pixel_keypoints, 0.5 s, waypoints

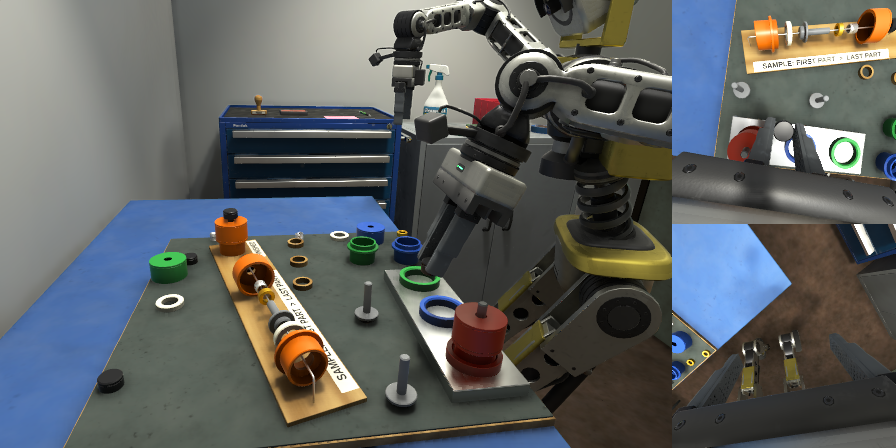R 166 -267 1073, -3 94 35, 31 -33 89, 110. L 113 40 500, -40 87 29, -8 -35 93, 24. Base. Camera 1170, 3 -93 -35

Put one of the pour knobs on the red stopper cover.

R569263500 L707440426644580412652594452 B500500500
